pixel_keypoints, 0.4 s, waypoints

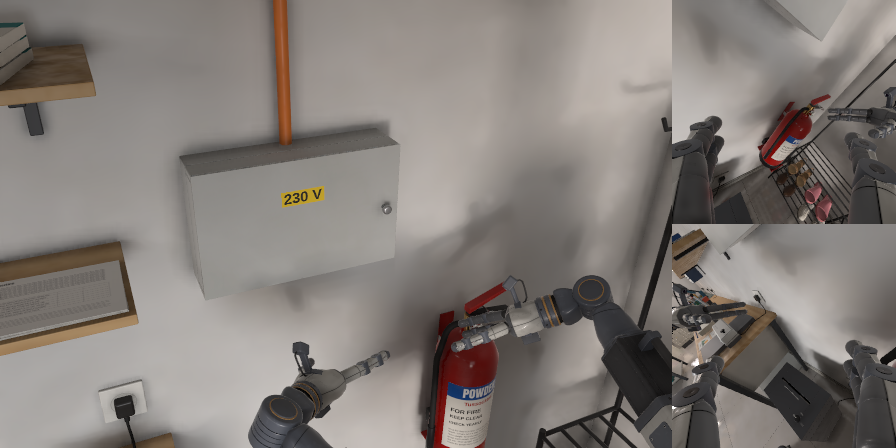R 245 215 1174, -89 34 30, 30 -6 95, 126, tips 0 -75 146, 12 74 147, -12 74 147. L 16 250 1098, 42 -16 89, 85 -26 -45, 126, tips 0 75 145, 12 -74 147, -12 -74 147. Camera 1833, 0 -88 -47

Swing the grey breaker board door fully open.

R691607480625648479632625481 L478712477545664478474685480
